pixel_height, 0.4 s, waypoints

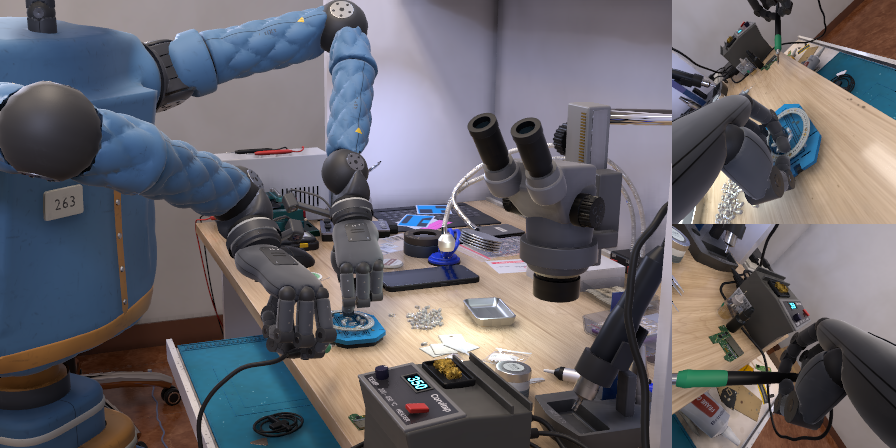R -49 409 962, -1 96 -29, 63 -22 -74, 0, tips 16 35 106, 25 54 108, 6 44 69, -12 33 68. L 18 464 1263, 1 100 -5, -20 5 98, 0, tips 16 -35 108, 24 -53 109, 6 -44 71, -13 -40 63. Camera 483, 0 25 97, 100 1 0

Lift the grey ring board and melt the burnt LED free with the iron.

R296360074500500500501t504515493i499486491m500500500r500500500 L350308025t503485492i499514491m500500496r500500496
